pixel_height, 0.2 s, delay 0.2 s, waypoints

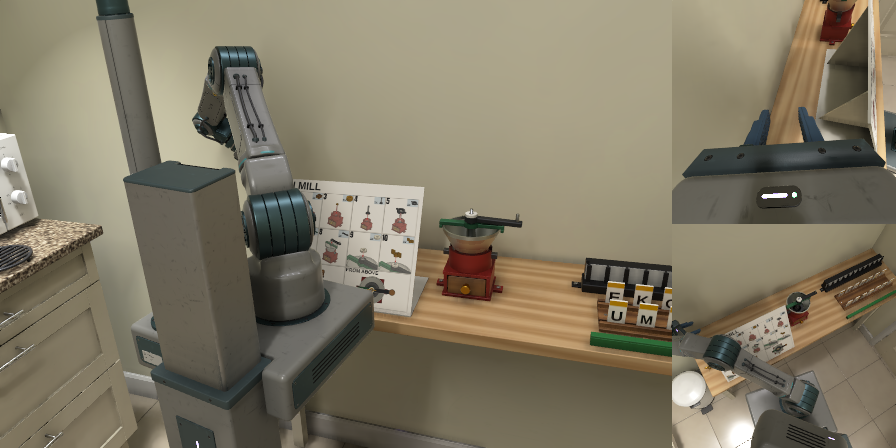R -191 472 1516, 75 66 1, -6 8 -100, 41. Base. Camera 727, -3 39 92, 100 6 0

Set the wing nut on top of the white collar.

R268187209499506506500 B500500500
